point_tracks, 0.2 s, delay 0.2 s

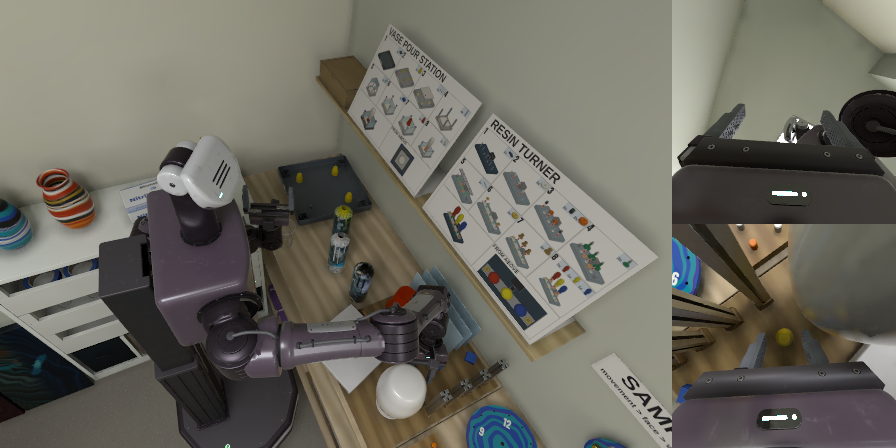R 243 452 1100, -11 89 44, -99 -11 -3, 50. L -183 -88 1008, 9 -62 -78, -100 -4 -9, 110. Base. Camera 1174, 9 -62 -78
0: (426.8, 346.3, 1.047)
1: (429.6, 377.9, 1.101)
2: (406.0, 375.6, 1.098)
10: (269.1, 218.6, 1.102)
11: (242.4, 189.4, 1.003)
12: (291.3, 191.5, 1.014)
base: (0.000, 0.000, 0.000)

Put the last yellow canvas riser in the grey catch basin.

0: (423.7, 350.6, 1.072)
1: (426.6, 381.3, 1.126)
2: (403.5, 379.1, 1.123)
10: (269.2, 218.7, 1.102)
11: (242.6, 189.4, 1.003)
12: (291.4, 191.5, 1.014)
